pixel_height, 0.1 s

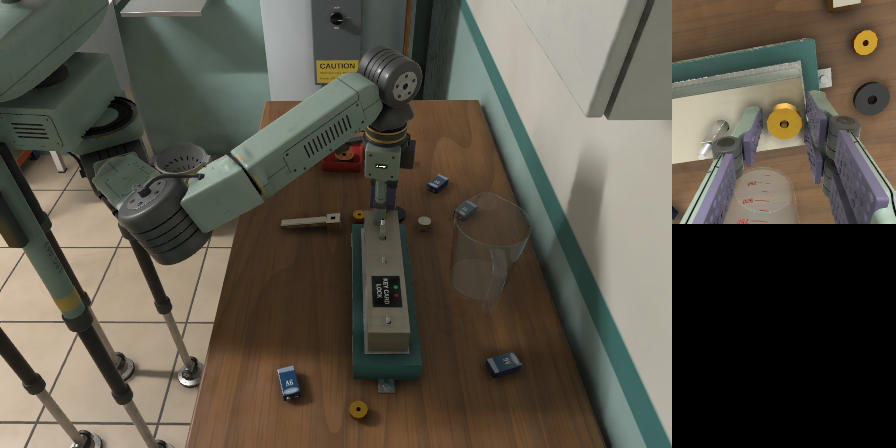R 69 585 668, 0 100 1, 19 -1 98, 33. Base. Camera 702, -1 68 73, 100 2 0

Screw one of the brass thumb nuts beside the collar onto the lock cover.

R380206118500504500488
